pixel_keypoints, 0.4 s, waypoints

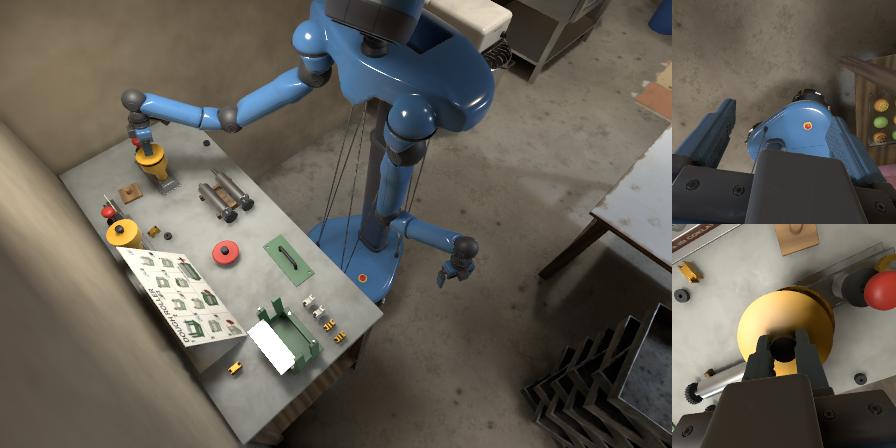R -714 -282 1478, -18 59 79, -47 -75 45, 25. L 427 201 1427, 5 56 83, -94 30 -14, 94. Base. Camera 1380, 1 -51 -86

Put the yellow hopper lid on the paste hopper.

R304350506312392508309383504 L622557500 B500500500
